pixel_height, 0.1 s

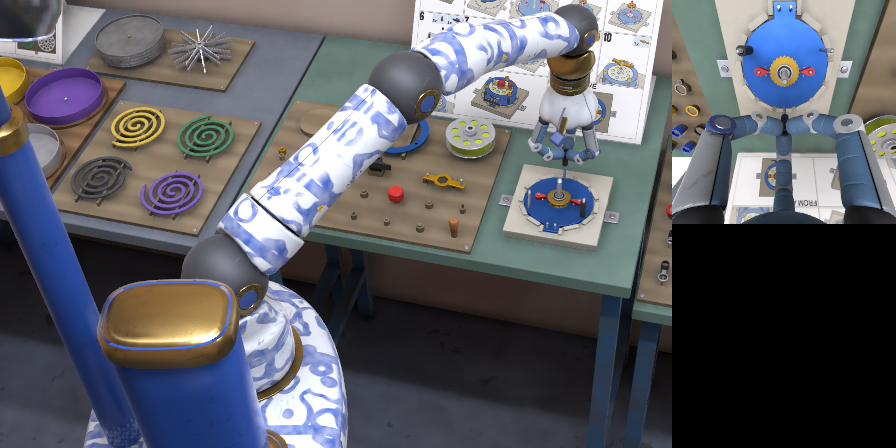R 246 1251 1342, 1 100 1, -66 0 75, 5, tips 0 -10 132, 10 5 132, -9 5 132. Base. Camera 1317, -7 71 70, 99 10 0

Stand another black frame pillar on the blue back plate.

R565161054500500500495t500504497i493497495m505497496 B500500500
